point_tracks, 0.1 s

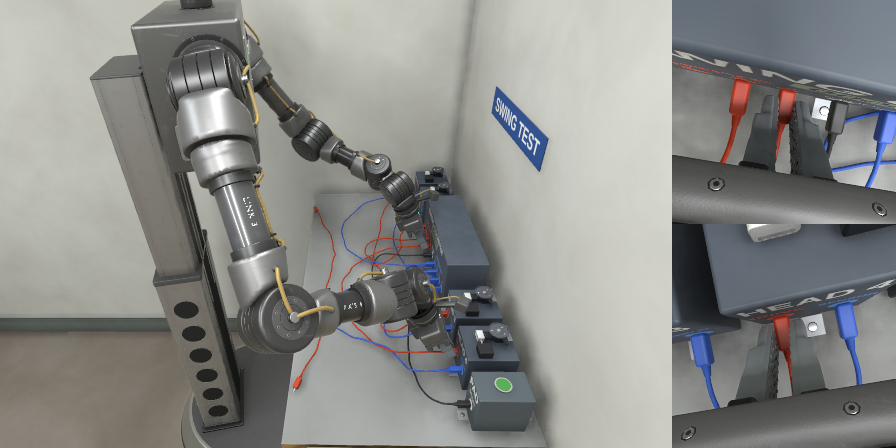R 251 276 938, 53 71 46, -3 56 -83, 11. L 261 57 1263, 45 75 49, -3 56 -83, 11. Base. Camera 1590, -3 -83 -56
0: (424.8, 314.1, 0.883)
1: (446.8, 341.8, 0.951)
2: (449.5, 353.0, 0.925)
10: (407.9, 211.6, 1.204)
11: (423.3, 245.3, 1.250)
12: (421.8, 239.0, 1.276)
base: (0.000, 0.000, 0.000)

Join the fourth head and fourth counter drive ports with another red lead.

0: (430.9, 314.7, 0.882)
1: (453.5, 344.1, 0.945)
2: (455.3, 351.3, 0.929)
10: (412.0, 211.9, 1.204)
11: (427.7, 244.3, 1.254)
12: (426.7, 240.3, 1.270)
